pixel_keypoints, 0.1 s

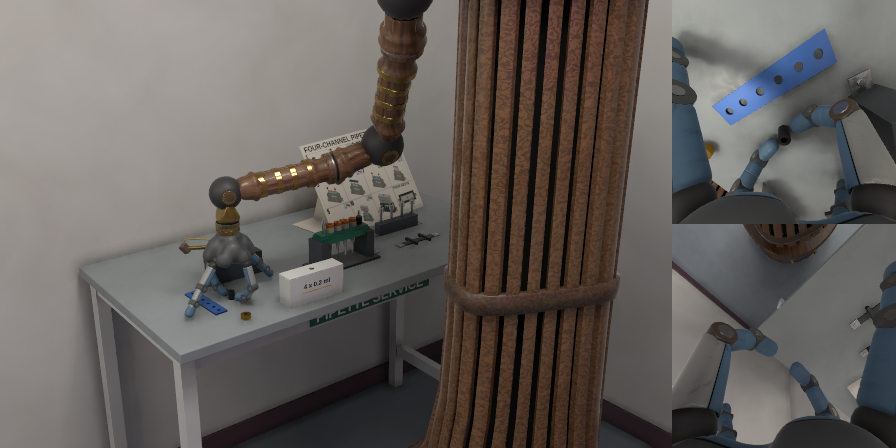R 498 -113 2390, 2 93 35, -62 -27 74, 32, tips 0 -25 163, 146 0 157, 0 26 163, -146 0 157. L -266 188 2083, 1 93 36, -80 -21 57, 29, tips 0 24 163, 146 0 158, 0 -24 162, -145 0 158. Base. Camera 909, -1 -94 -35

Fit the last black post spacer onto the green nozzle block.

R670382500675446499660437501t500500500i499500500m500500500r499500500 L393544500390605499402612501t500496500i500500500m500503501r500500500 B500500500
